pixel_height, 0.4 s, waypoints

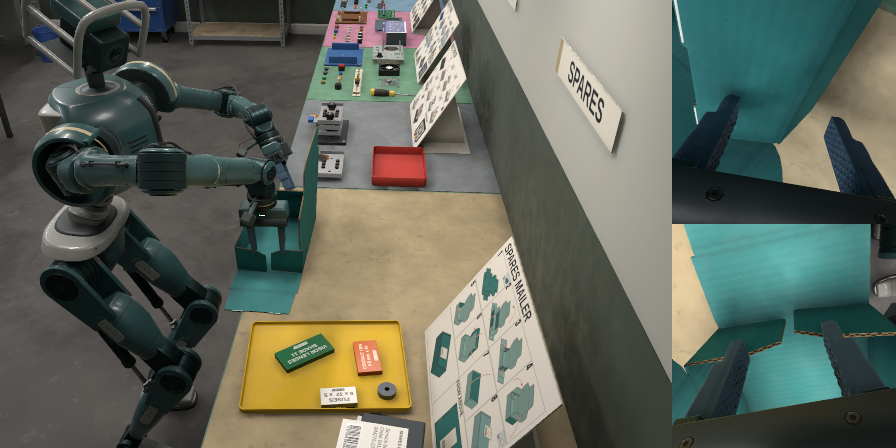R -167 862 1238, 3 100 0, -100 3 7, 58. L -132 836 1498, 40 79 -47, 5 50 87, 68. Base. Camera 944, 0 54 84, 100 0 0

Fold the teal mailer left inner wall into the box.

R267250072500500502502 L288198074515496492493 B500500500
